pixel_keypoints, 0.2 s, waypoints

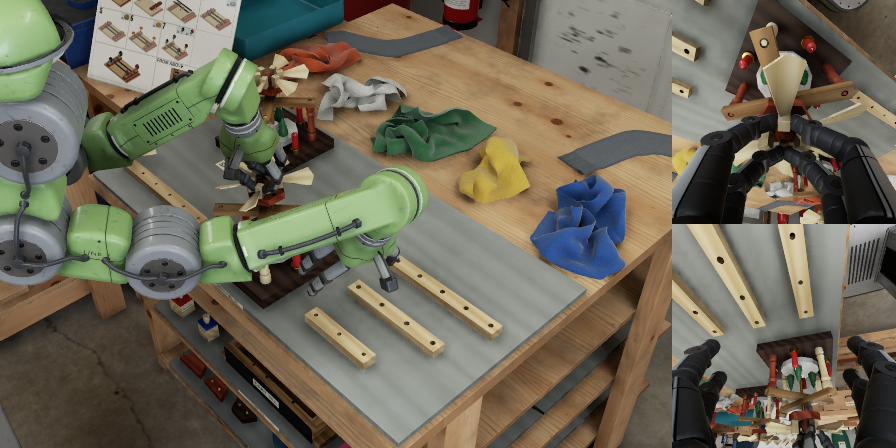R 19 65 1265, -21 39 90, -88 32 -35, 124, tips 19 -70 147, 18 70 147, -18 70 146, -18 -70 146. L -127 -79 1371, 12 52 85, -95 -19 25, 6, tips 18 11 146, 18 -11 146, -18 -5 146, -18 6 146. Base. Camera 1885, -2 -77 -64

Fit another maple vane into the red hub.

R528518500551536500469583500t500499500i500500500m500500500r500500500 L410363495416424496433429495t500504499i500495500m500496500r500504500 B500500500
